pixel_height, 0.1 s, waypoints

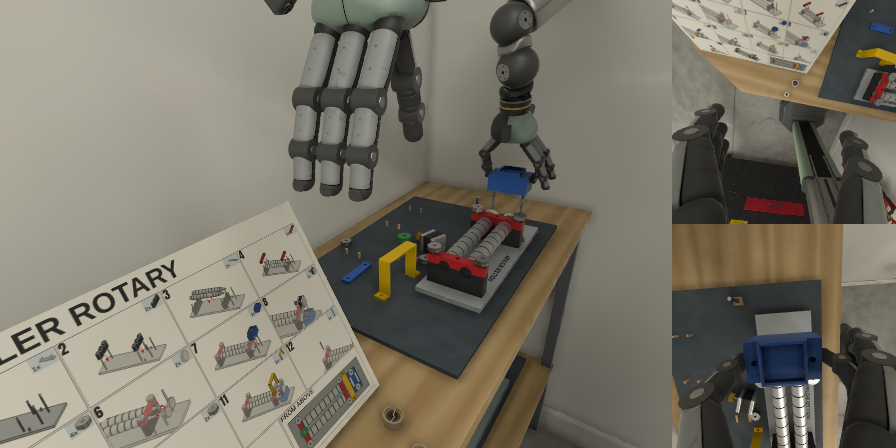R 378 306 868, 13 98 16, 78 -1 -62, 78, tips 0 -49 145, 23 78 145, 0 46 147, -23 77 145. L 30 84 325, 0 100 1, 53 -1 85, 126, tips 0 76 145, 23 -74 147, 0 -74 147, -23 -74 147. Base. Camera 473, -3 43 90, 100 6 0

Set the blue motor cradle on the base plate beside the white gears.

R510175162500500500486t500519498i500500500m500471495r500500500 L378145389500500500500t500500500i500501501m500500500r500500500 B500500500
